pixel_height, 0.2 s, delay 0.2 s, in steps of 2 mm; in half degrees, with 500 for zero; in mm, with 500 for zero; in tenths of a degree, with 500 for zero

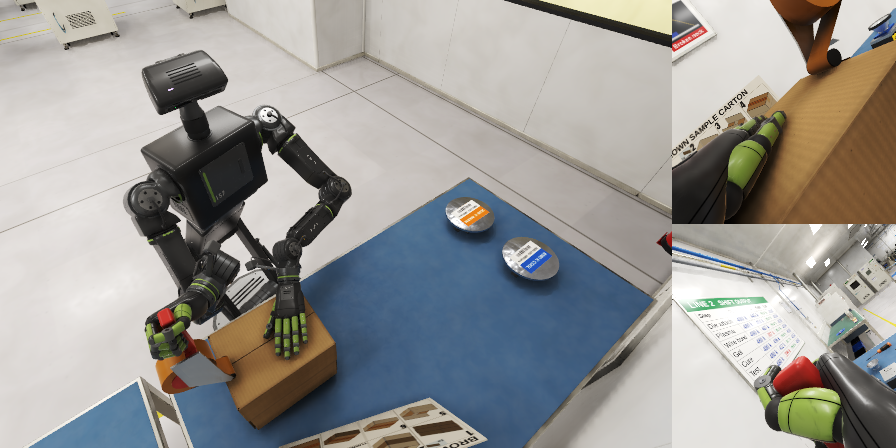R -294 580 214, 34 0 -94, -91 -26 -33, 0, tips 52 68 90, 19 33 75, 6 32 76, -8 27 75, -18 27 76. L -163 901 410, 2 91 -41, -7 41 91, 30, tips 56 -103 75, 27 -143 97, 4 -154 102, -18 -145 97, -40 -123 85. Base. Camera 1851, -2 75 66, 100 3 0

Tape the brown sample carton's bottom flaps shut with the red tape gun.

R179358634500500501500t497509492i500501497m500501498r500500497l501500497 L287332471504500500485t499500499i500502502m501506507r501502502l500500500 B500500500
